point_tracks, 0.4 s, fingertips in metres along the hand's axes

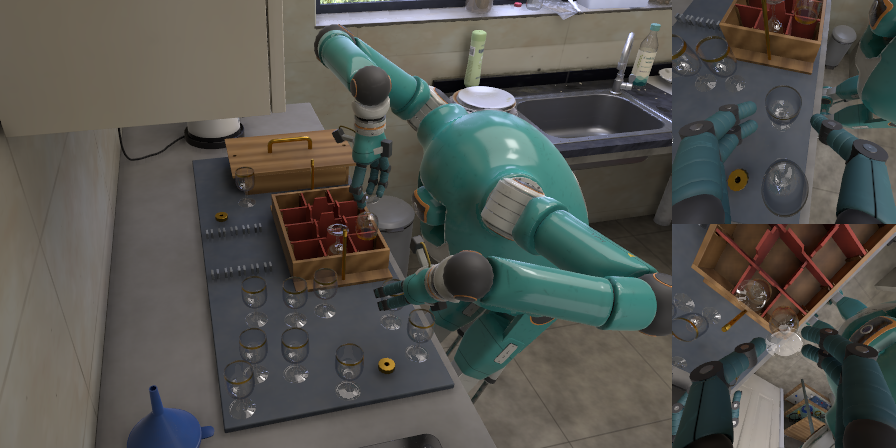R 66 -58 1217, 1 82 57, 51 -49 70, 38, tips 0 -28 145, 12 27 146, -12 27 146. L 122 124 1084, -30 21 93, 91 -22 34, 59, tips 0 39 145, 12 -38 147, -12 -38 147. Base. Camera 828, 2 -82 -57
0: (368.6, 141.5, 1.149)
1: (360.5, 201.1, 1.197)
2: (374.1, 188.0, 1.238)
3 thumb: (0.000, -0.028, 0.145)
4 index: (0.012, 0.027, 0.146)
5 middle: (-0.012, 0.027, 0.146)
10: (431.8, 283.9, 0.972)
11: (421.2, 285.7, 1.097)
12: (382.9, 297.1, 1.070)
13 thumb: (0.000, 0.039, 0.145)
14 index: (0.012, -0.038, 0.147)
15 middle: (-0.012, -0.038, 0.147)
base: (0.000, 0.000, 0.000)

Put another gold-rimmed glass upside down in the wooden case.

0: (366.7, 164.6, 1.177)
1: (361.2, 220.1, 1.231)
2: (371.1, 210.0, 1.261)
3 thumb: (0.000, -0.025, 0.145)
4 index: (0.012, 0.025, 0.146)
5 middle: (-0.012, 0.024, 0.146)
10: (423.2, 285.8, 1.003)
11: (411.7, 288.0, 1.127)
12: (377.9, 297.9, 1.102)
13 thumb: (0.000, 0.034, 0.145)
14 index: (0.012, -0.033, 0.147)
15 middle: (-0.012, -0.033, 0.147)
